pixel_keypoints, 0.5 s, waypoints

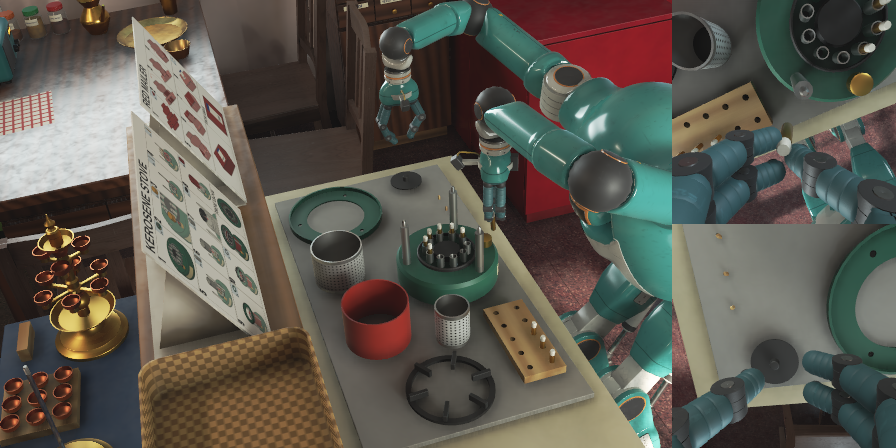R 155 -212 2005, 10 79 60, -98 20 -9, 25, tips 0 -22 146, 12 20 147, -12 20 147. L 314 -24 1661, 12 80 59, 23 -60 76, 0, tips 0 9 145, 12 -10 148, -12 -6 145. Base. Camera 1245, -11 -79 -60

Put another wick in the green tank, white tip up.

R561298500574361500554368500t500500500i500500500m500500500 L629404556632472554629480555t500495498i500506498m500500500 B500500500
